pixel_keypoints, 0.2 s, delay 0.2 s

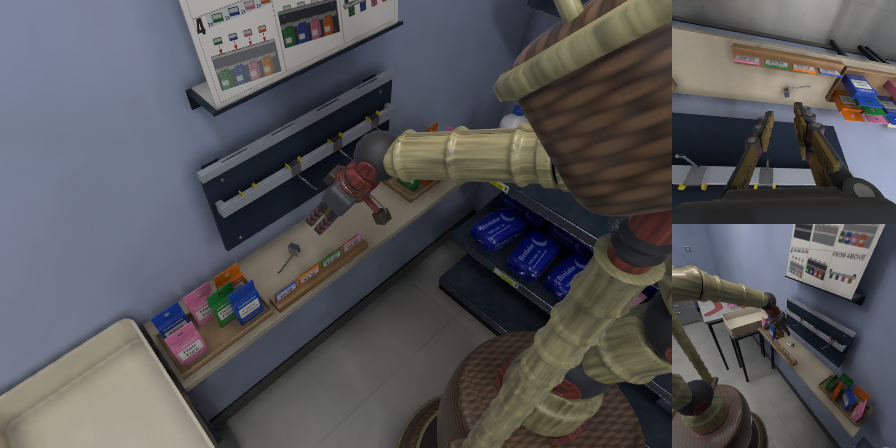R -28 -15 968, -35 34 87, -60 63 -49, 33. Base. Camera 935, -3 -64 -77

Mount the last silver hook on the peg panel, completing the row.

R495485588482504576470528576 B500500500
